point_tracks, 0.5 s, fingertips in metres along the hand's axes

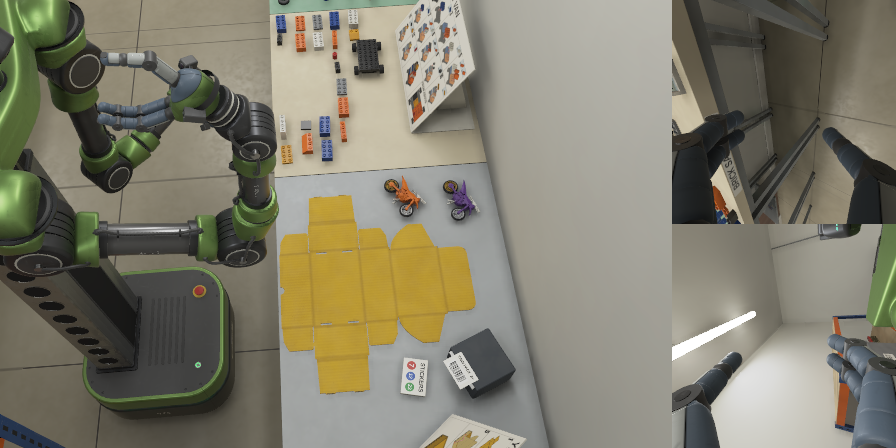R -321 -194 949, -94 -3 -35, -31 53 79, 94, tips 0 -56 145, 12 55 147, -12 55 147. L -323 -314 2068, 57 31 76, -82 20 53, 86, tips 0 52 146, 12 -51 147, -12 -51 147. Base. Camera 2419, -3 -49 -87
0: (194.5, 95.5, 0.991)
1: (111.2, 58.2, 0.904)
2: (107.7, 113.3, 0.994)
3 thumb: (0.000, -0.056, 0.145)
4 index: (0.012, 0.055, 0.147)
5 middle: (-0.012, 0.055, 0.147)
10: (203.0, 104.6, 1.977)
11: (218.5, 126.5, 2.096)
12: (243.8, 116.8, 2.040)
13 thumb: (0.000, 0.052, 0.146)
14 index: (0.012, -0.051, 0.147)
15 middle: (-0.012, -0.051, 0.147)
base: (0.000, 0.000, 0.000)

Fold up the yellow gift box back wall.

0: (266.6, 130.7, 1.129)
1: (254.7, 77.8, 1.015)
2: (197.0, 109.9, 1.047)
3 thumb: (0.000, -0.053, 0.145)
4 index: (0.012, 0.052, 0.147)
5 middle: (-0.012, 0.052, 0.147)
10: (197.4, 99.7, 1.884)
11: (222.7, 120.8, 1.996)
12: (241.4, 116.0, 1.917)
13 thumb: (0.000, 0.051, 0.146)
14 index: (0.012, -0.050, 0.147)
15 middle: (-0.012, -0.050, 0.147)
